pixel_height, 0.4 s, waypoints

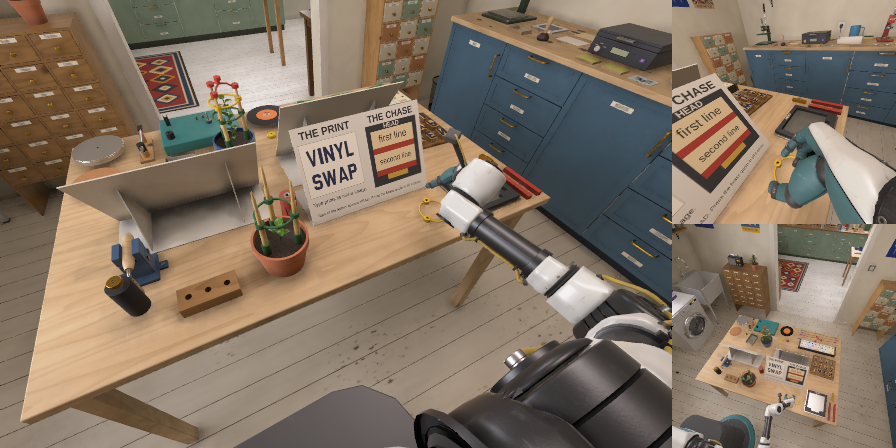R 272 506 611, -41 76 50, 79 2 61, 24, tips 15 20 125, 15 74 126, 7 43 74, -10 40 66, -21 39 60. Base. Head -27 47. Camera 671, 1 74 67, 100 -1 0

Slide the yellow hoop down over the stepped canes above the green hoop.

R460189117500541497501t500500500i500501500m500501499r500500500l500500500 B500500500
